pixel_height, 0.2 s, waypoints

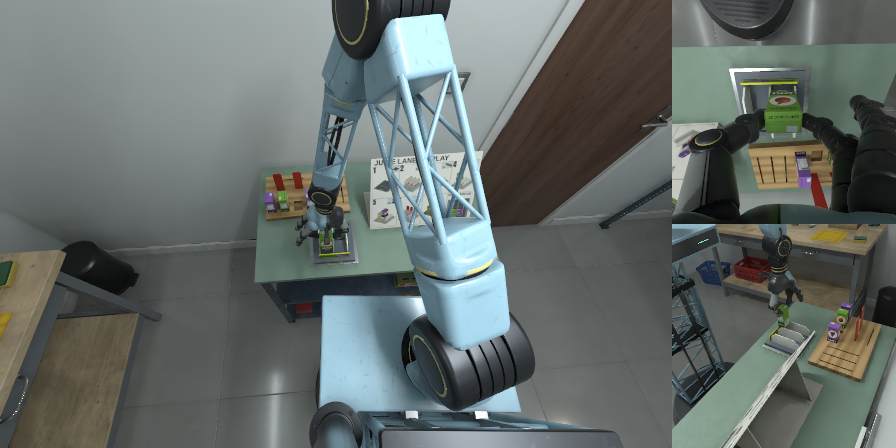R -36 911 470, -3 100 -1, -100 -3 -1, 40, tips 0 -34 176, 30 94 176, 0 30 177, -30 100 175. Base. Camera 1070, 0 87 49, 100 0 0

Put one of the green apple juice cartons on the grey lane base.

R325236145499499500485t500514496i500500500m500481494r500500500 B500500500
